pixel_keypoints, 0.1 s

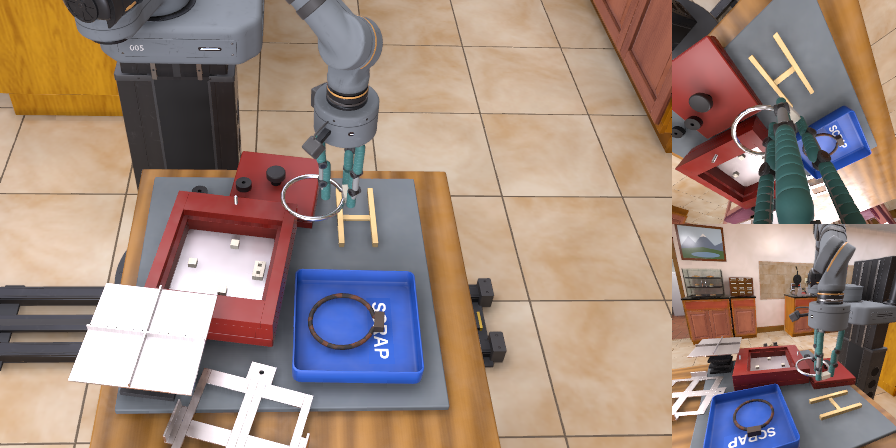R 9 -57 1326, -4 69 73, 99 -8 13, 37. Base. Camera 1895, 5 -68 -73

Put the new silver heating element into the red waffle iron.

R483388479468469482495468479 B500500500
